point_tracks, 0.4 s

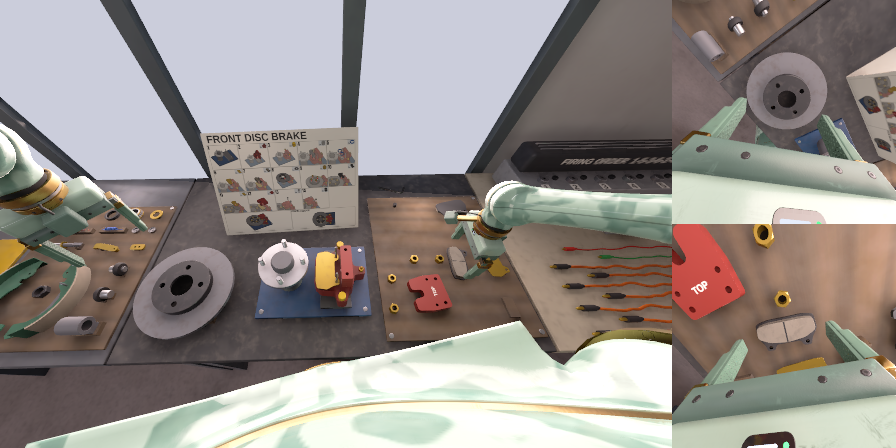R 343 82 606, -1 59 80, 5 -80 59, 110. L -438 34 433, 0 59 81, 69 -59 43, 100. Base. Head -12 54. Camera 595, 0 -59 -81
0: (486.3, 227.9, 0.509)
1: (469.2, 276.1, 0.568)
2: (455.2, 233.5, 0.645)
10: (43.3, 198.4, 0.337)
11: (141.3, 222.4, 0.459)
12: (71.5, 261.0, 0.408)
base: (0.000, 0.000, 0.000)
head: (-0.208, 0.943)

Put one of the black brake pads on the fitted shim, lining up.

0: (487.6, 229.7, 0.517)
1: (470.6, 277.0, 0.575)
2: (456.8, 234.7, 0.652)
10: (43.4, 198.4, 0.337)
11: (141.3, 222.4, 0.459)
12: (71.5, 260.9, 0.408)
